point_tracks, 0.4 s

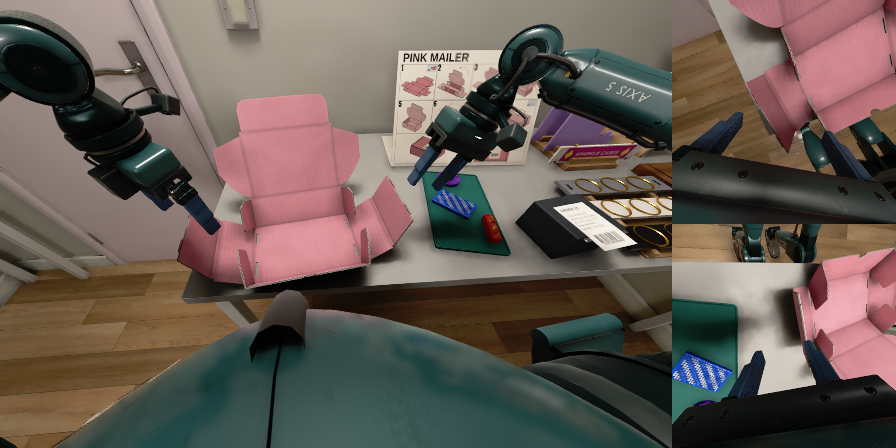R 177 -84 435, -37 65 66, -90 -9 -42, 55. L -243 -18 362, 8 61 79, 88 33 -35, 109. Base. Head -10 49. Camera 418, 0 -65 -76
0: (474.5, 120.8, 0.356)
1: (439.7, 183.0, 0.451)
2: (411.4, 176.3, 0.419)
10: (123.7, 146.9, 0.268)
11: (212.2, 225.4, 0.340)
12: (160.8, 200.4, 0.385)
base: (0.000, 0.000, 0.000)
head: (-0.182, 0.862)

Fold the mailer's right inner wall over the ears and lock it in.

0: (471.3, 152.3, 0.405)
1: (433.2, 202.8, 0.494)
2: (410.8, 193.9, 0.456)
10: (176.5, 160.4, 0.273)
11: (223.7, 248.0, 0.343)
12: (213.2, 188.5, 0.405)
